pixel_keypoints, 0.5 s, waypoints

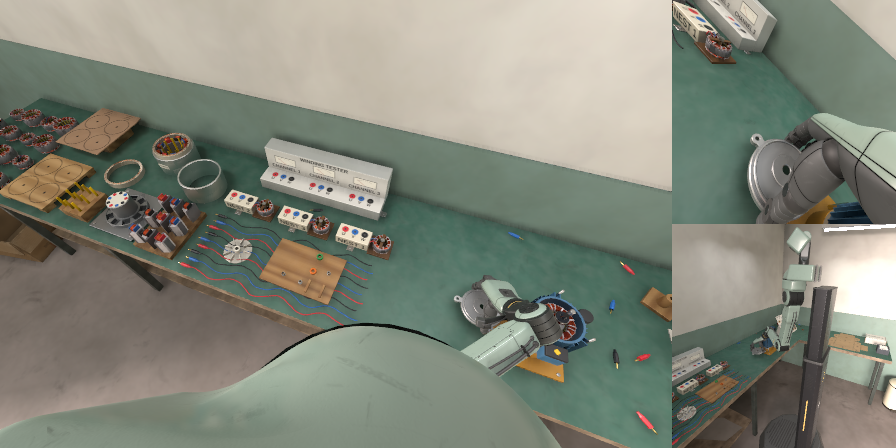R 435 252 898, 4 60 80, 13 -79 59, 113, tips 19 -6 149, 27 127 149, 5 127 149, -16 120 147. Base. Head 19 54. Camera 923, 0 -58 -81

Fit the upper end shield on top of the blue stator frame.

R700545279677616304671552308t501533503i499479505m501491501r500499500 B500500500 E499500
